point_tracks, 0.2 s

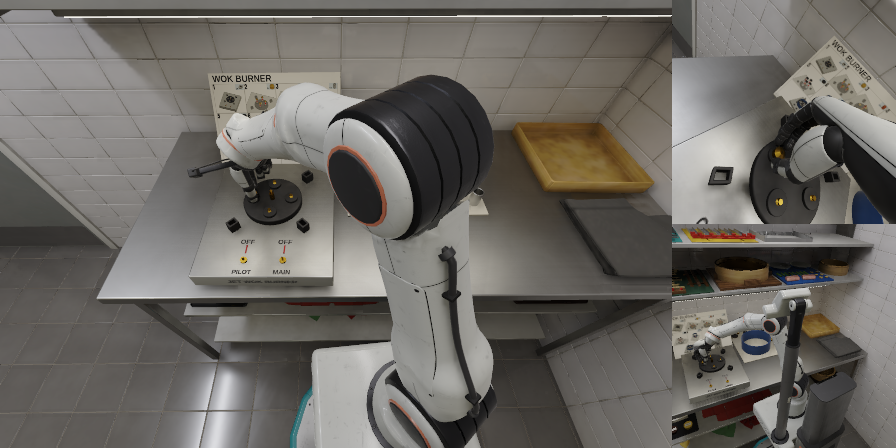R -240 -93 830, 0 61 79, -37 -74 57, 24, tips 22 43 177, 34 89 178, 9 89 177, -14 57 94, -30 55 84. Base. Camera 711, 0 -61 -80
0: (239.5, 157.0, 0.734)
1: (252.1, 195.6, 0.817)
2: (248.9, 185.0, 0.842)
3: (0.022, 0.043, 0.177)
4: (0.034, 0.089, 0.178)
5: (0.009, 0.089, 0.177)
6: (-0.014, 0.057, 0.094)
7: (-0.030, 0.055, 0.084)
base: (0.000, 0.000, 0.000)

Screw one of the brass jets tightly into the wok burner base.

0: (239.4, 156.9, 0.735)
1: (251.9, 194.9, 0.819)
2: (249.0, 185.5, 0.841)
3: (0.022, 0.046, 0.176)
4: (0.034, 0.086, 0.178)
5: (0.009, 0.087, 0.177)
7: (-0.030, 0.056, 0.084)
